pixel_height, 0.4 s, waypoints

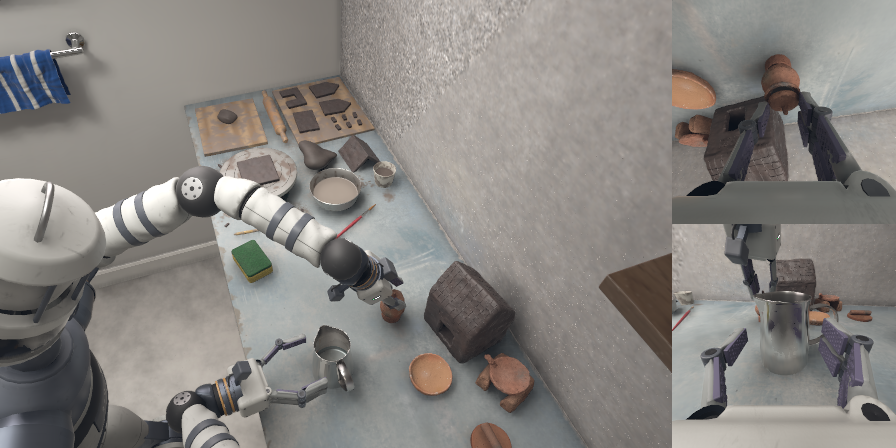R -51 840 386, 91 6 42, 42 -1 -91, 91. L 116 819 523, 48 84 25, -27 -13 95, 37. Camera 907, 0 75 66, 100 0 0

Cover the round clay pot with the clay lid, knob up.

R309361067 L393294086500500500497
